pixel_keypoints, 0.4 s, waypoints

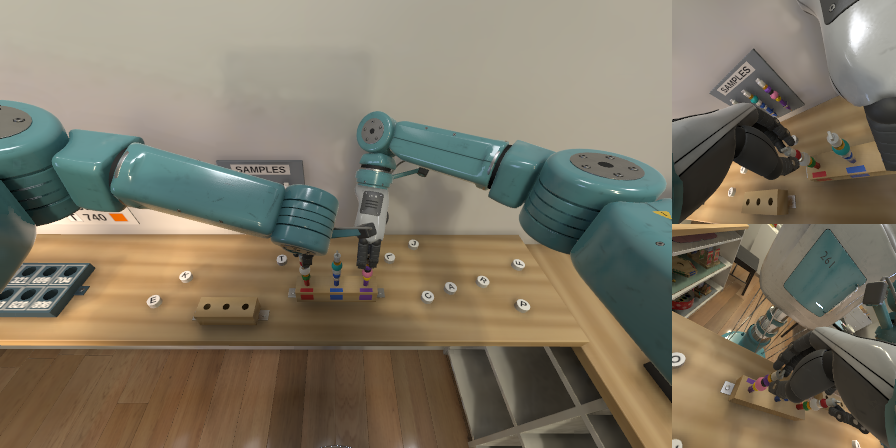R 65 61 513, 0 71 71, -27 68 -68, 17, tips 15 31 125, 24 63 126, 6 63 126. L -64 63 511, 0 71 71, 41 65 -64, 17, tips 15 -31 124, 24 -63 126, 6 -63 125. Base. Head 0 45. Camera 548, 0 -71 -71

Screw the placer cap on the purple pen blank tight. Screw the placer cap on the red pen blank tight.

R538478503535540490529550516t501513497i499491498m500492498 L458479504465553513464540494t501492499i499507499m500505500 B500500500
